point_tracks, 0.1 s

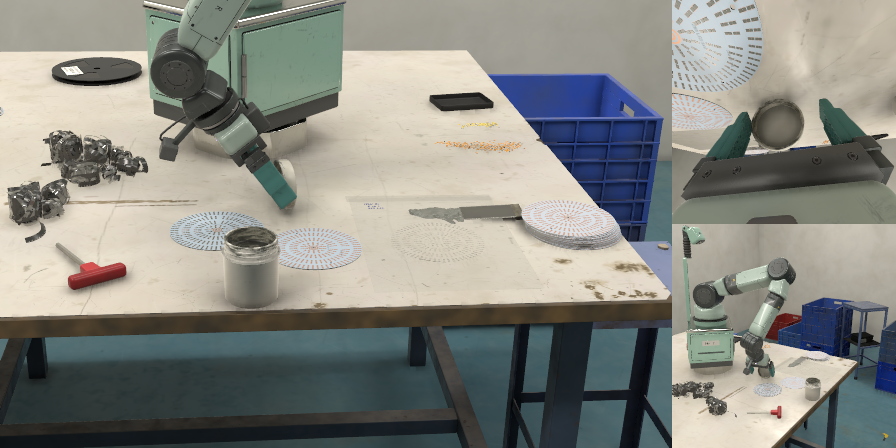R -89 -58 1479, 52 69 51, -33 -39 86, 94. Camera 578, 2 -92 -40
0: (224.3, 119.8, 1.418)
1: (284.2, 196.7, 1.430)
2: (261.7, 168.5, 1.528)

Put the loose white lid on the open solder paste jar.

0: (230.7, 115.3, 1.418)
1: (284.6, 196.5, 1.430)
2: (262.1, 168.1, 1.528)
